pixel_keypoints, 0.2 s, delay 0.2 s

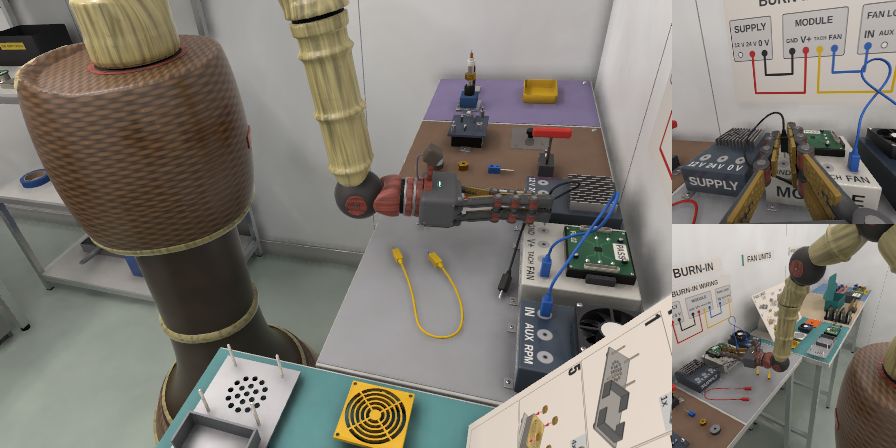R 311 -31 741, 98 7 -16, -17 58 -80, 11. Base. Camera 541, -10 -81 -58

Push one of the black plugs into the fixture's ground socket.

R620472513696474508698485520 B500500500
